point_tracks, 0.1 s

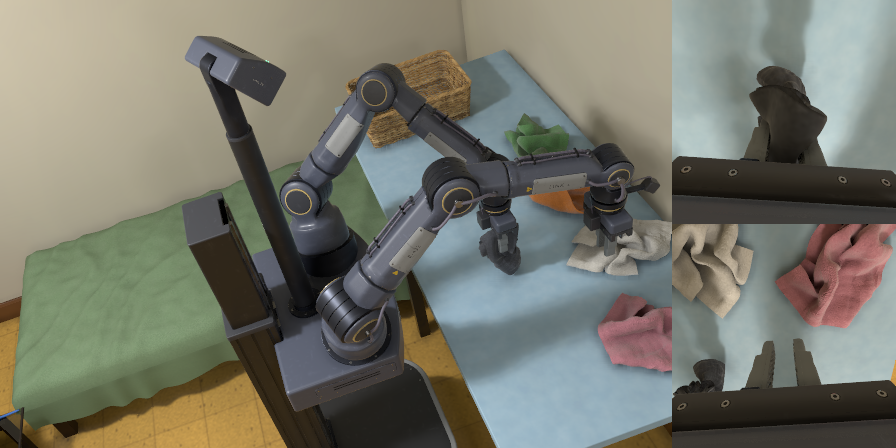R 571 46 1512, 22 70 68, 25 63 -73, 20. L 394 45 1717, 22 70 68, 25 64 -73, 25. Base. Camera 2201, -22 -70 -68
0: (607.1, 204.0, 1.430)
1: (599.8, 238.5, 1.526)
2: (609.7, 250.9, 1.497)
10: (495.6, 206.1, 1.635)
11: (503.0, 247.7, 1.700)
12: (495.2, 235.5, 1.733)
base: (0.000, 0.000, 0.000)

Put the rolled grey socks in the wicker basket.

0: (606.9, 203.8, 1.431)
1: (599.7, 238.4, 1.527)
2: (609.6, 250.7, 1.498)
10: (494.2, 198.8, 1.629)
11: (501.4, 240.7, 1.695)
12: (493.9, 229.0, 1.727)
